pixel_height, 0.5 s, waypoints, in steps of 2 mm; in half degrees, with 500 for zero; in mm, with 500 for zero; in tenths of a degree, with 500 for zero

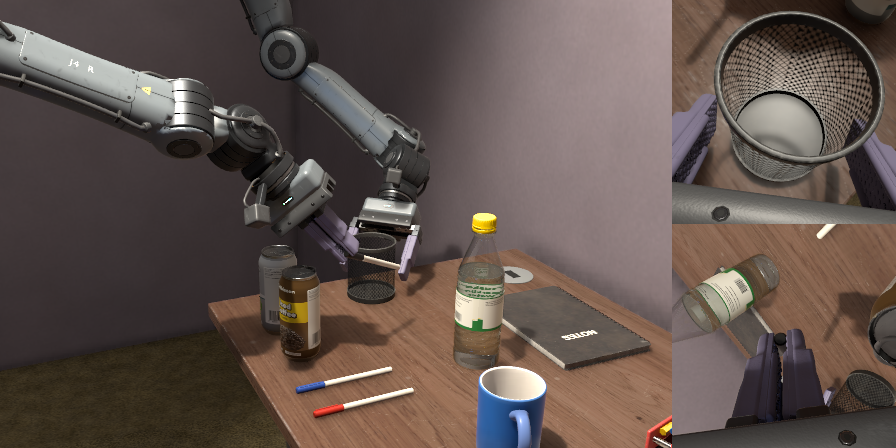R 12 371 958, 67 74 3, -73 66 18, 8. L 64 493 1182, -30 64 -71, -92 0 40, 94. Base. Camera 1269, 0 33 94, 100 0 0

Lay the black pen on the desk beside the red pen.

R342316420533522501497 L386227413500500500500 B500500500
